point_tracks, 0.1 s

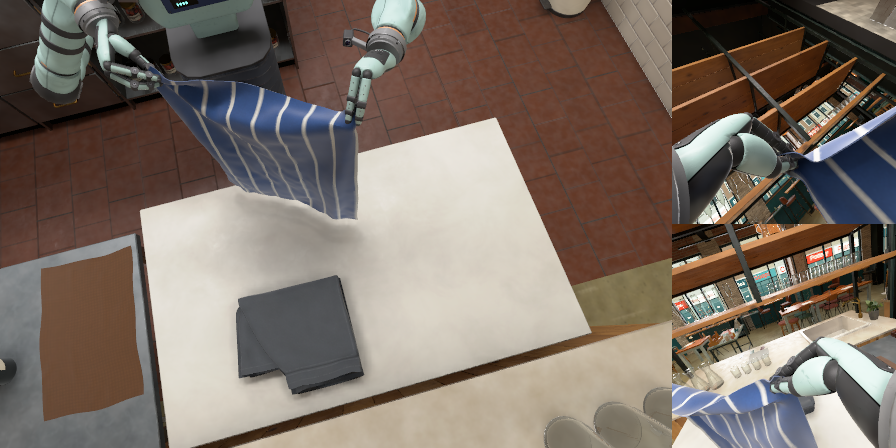R -306 -251 649, 87 38 31, -31 92 -26, 0, tips 13 37 105, 18 43 106, 4 43 106. L 27 -171 613, -26 92 30, 21 -25 94, 0, tips 13 -36 104, 18 -42 105, 3 -37 104. Base. Camera 1943, -4 -28 -96
0: (78.4, 38.2, 0.612)
1: (157.2, 70.6, 0.652)
2: (152.2, 80.2, 0.647)
3: (0.013, 0.037, 0.105)
4: (0.018, 0.043, 0.106)
5: (0.004, 0.043, 0.106)
10: (374.1, 37.1, 0.577)
11: (353.1, 116.7, 0.623)
12: (351.0, 116.5, 0.604)
13: (0.013, -0.036, 0.104)
14: (0.018, -0.042, 0.105)
15: (0.003, -0.037, 0.104)
base: (0.000, 0.000, 0.000)

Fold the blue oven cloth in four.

0: (77.3, 37.0, 0.610)
1: (156.4, 69.6, 0.649)
2: (151.3, 79.2, 0.644)
3: (0.017, 0.072, 0.085)
4: (0.015, 0.018, 0.092)
5: (0.004, 0.030, 0.098)
10: (374.7, 36.1, 0.575)
11: (353.6, 116.0, 0.621)
12: (351.6, 115.8, 0.602)
13: (0.017, -0.069, 0.085)
14: (0.015, -0.018, 0.092)
15: (0.004, -0.028, 0.098)
